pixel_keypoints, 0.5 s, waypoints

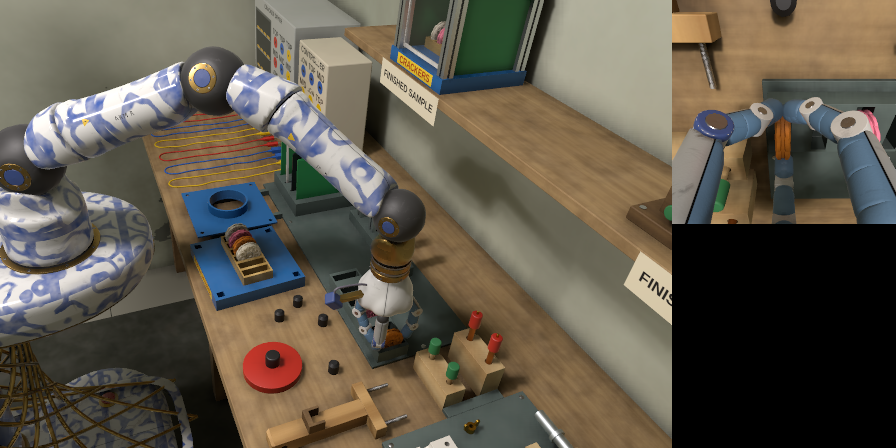R 68 190 928, -8 81 59, 11 -58 81, 32, tips 0 -9 147, 7 3 146, -48 28 148. Base. Camera 737, 7 -81 -59

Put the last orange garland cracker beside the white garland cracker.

R550574485540669493542644480t500504499i495499498m504497500 B500500500
